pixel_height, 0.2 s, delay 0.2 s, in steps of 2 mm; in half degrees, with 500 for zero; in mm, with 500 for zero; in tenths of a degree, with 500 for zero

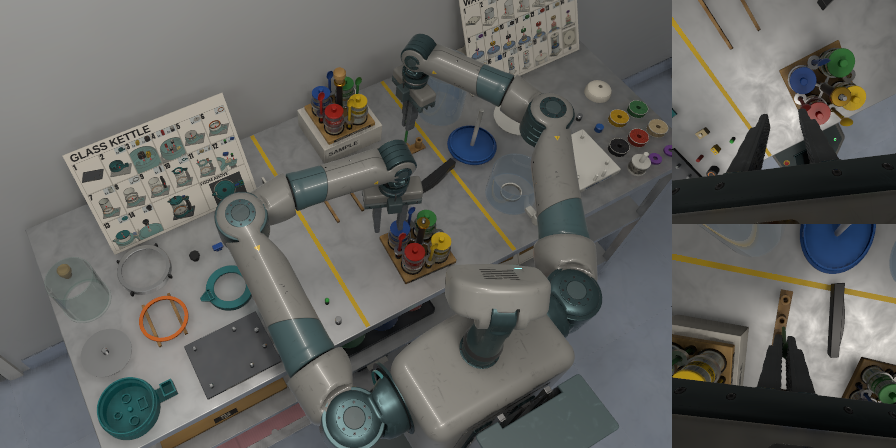R 194 1364 1138, -1 100 0, 51 0 -86, 6. L 122 1331 796, 1 100 0, 99 -1 12, 44. Base. Camera 2291, 0 86 51, 100 0 0

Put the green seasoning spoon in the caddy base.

R400128481501481500494 L387224480 B500500500
